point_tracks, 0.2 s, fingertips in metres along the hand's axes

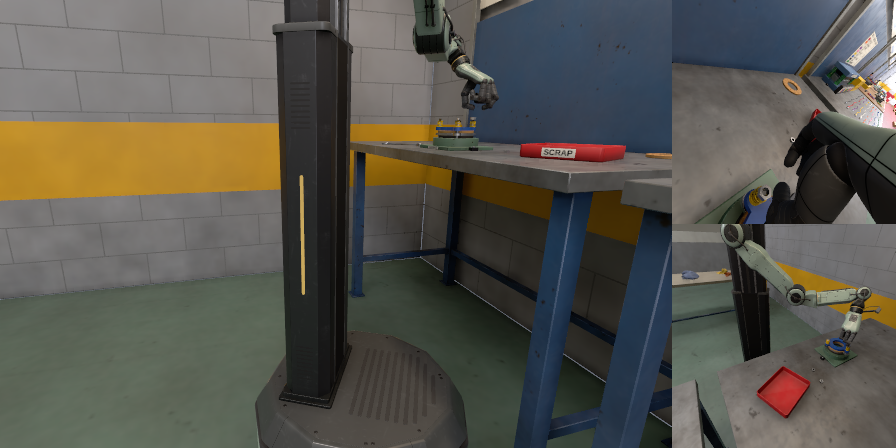R 509 -407 1345, -1 97 26, 69 19 -70, 13, tips 22 34 129, 23 79 131, 8 53 89, -13 48 79. Base. Camera 942, 1 -97 -26
0: (479.9, 74.2, 1.314)
1: (472.1, 109.9, 1.357)
2: (480.7, 109.8, 1.334)
3 thumb: (0.022, 0.034, 0.129)
4 index: (0.023, 0.079, 0.131)
5 middle: (0.008, 0.053, 0.089)
6 ring: (-0.013, 0.048, 0.079)
base: (0.000, 0.000, 0.000)

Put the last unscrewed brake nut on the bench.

0: (476.6, 75.9, 1.327)
1: (469.3, 111.3, 1.371)
2: (477.2, 111.1, 1.345)
4 index: (0.023, 0.079, 0.130)
5 middle: (0.008, 0.052, 0.089)
